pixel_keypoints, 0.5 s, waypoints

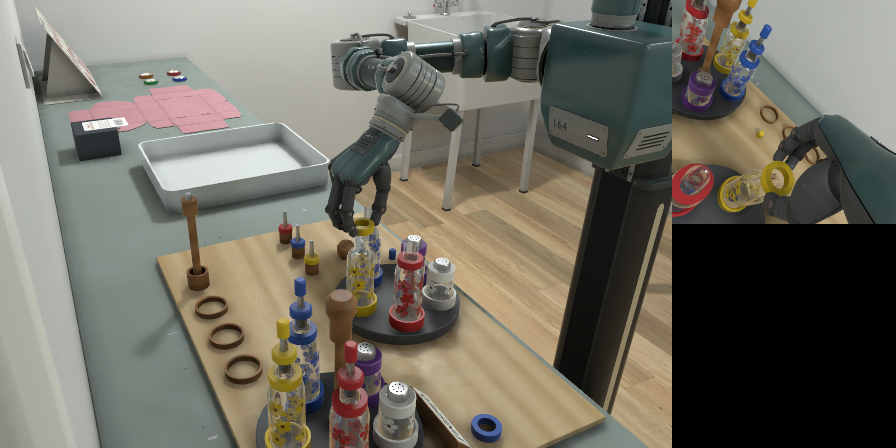R 39 -3 933, 0 88 47, -81 27 -51, 32, tips 15 22 124, 24 69 125, 6 69 125, -10 42 56, -22 41 51. Base. Camera 621, 0 -88 -47

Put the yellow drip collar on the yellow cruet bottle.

R526398507533502502515513510t501514497i499493498m500494497r499500501l500500500 B500500500
